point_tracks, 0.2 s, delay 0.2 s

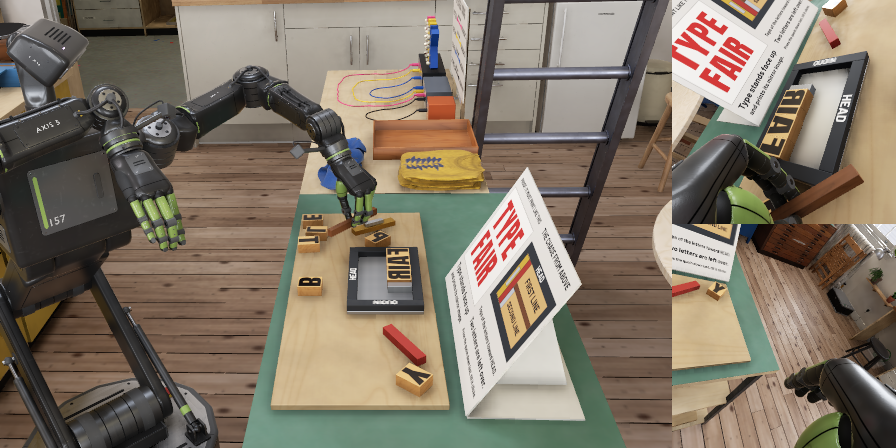R -302 7 1201, 3 88 47, 65 34 -68, 96, tips 15 -12 123, 21 106 124, 4 106 125, -13 107 122, -28 104 102. L 40 -11 1586, 2 88 48, -71 -32 62, 7, tips 15 -35 124, 23 -56 126, 7 -57 125, -10 -43 56, -22 -42 51. Base. Camera 828, -3 -88 -47
0: (149.3, 162.8, 1.145)
1: (144.3, 215.7, 1.241)
2: (176.8, 238.8, 1.162)
3: (0.015, -0.012, 0.123)
4: (0.021, 0.106, 0.124)
5: (0.004, 0.106, 0.125)
6: (-0.013, 0.107, 0.122)
7: (-0.028, 0.104, 0.102)
10: (352.0, 170.0, 1.528)
11: (348.1, 216.2, 1.594)
12: (356.7, 220.0, 1.577)
13: (0.015, -0.035, 0.124)
14: (0.023, -0.056, 0.126)
15: (0.007, -0.057, 0.125)
16: (-0.010, -0.043, 0.056)
17: (-0.022, -0.042, 0.051)
base: (0.000, 0.000, 0.000)

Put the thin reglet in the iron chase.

0: (149.4, 163.0, 1.145)
1: (144.5, 215.9, 1.240)
2: (177.0, 239.0, 1.162)
10: (364.7, 192.3, 1.455)
11: (360.4, 241.6, 1.514)
12: (369.3, 242.7, 1.509)
13: (0.017, -0.051, 0.118)
14: (0.022, -0.046, 0.122)
15: (0.006, -0.049, 0.121)
16: (-0.011, -0.043, 0.055)
